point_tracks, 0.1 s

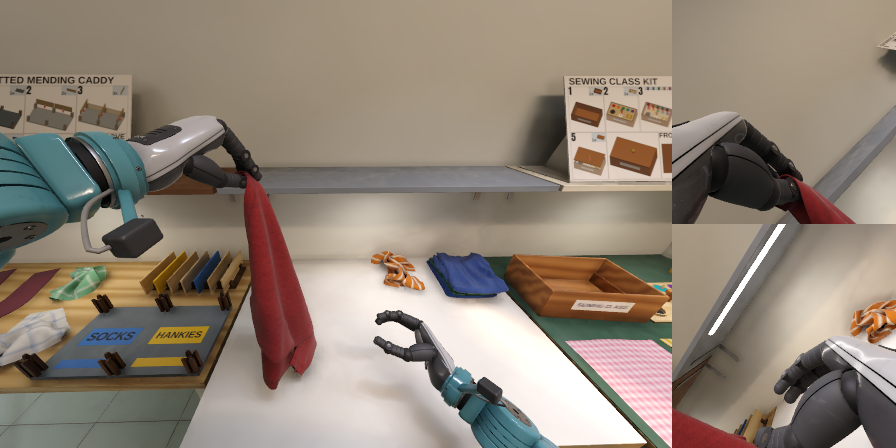R 94 216 459, -97 -19 18, 25 -44 86, 38, tips 15 20 124, 21 73 125, 4 73 125. L -128 -68 328, 32 24 92, -26 95 -16, 0, tips 16 -41 125, 22 -53 126, 3 -47 125. Base. Head 0 28. Camera 1367, 0 -89 -46
0: (442.4, 345.4, 0.437)
1: (379.8, 341.3, 0.434)
2: (381.8, 317.2, 0.484)
3: (0.015, 0.020, 0.124)
4: (0.021, 0.073, 0.125)
5: (0.004, 0.073, 0.125)
10: (164.3, 122.9, 0.217)
11: (245.4, 182.8, 0.326)
12: (249.7, 170.2, 0.329)
13: (0.016, -0.041, 0.125)
14: (0.022, -0.053, 0.126)
15: (0.003, -0.047, 0.125)
base: (0.000, 0.000, 0.000)
head: (-0.001, 0.480)

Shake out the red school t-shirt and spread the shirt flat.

0: (449.1, 345.9, 0.434)
1: (385.9, 341.8, 0.430)
2: (387.3, 317.3, 0.480)
5: (0.005, 0.073, 0.125)
10: (164.2, 122.7, 0.217)
11: (245.3, 182.7, 0.326)
12: (249.6, 170.2, 0.329)
13: (0.019, -0.074, 0.109)
14: (0.019, -0.030, 0.115)
15: (0.005, -0.036, 0.119)
